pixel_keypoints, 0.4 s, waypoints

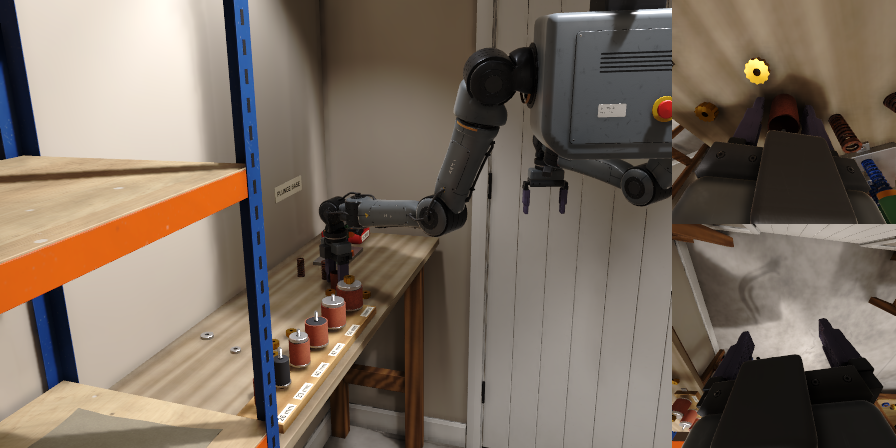R 621 -44 1844, 4 96 28, 99 -1 -11, 94. L 4 163 1774, 4 96 27, -51 -22 83, 55. Base. Camera 668, -4 -96 -27

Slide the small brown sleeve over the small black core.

R707417500 L499523500496578494505586506 B500500500
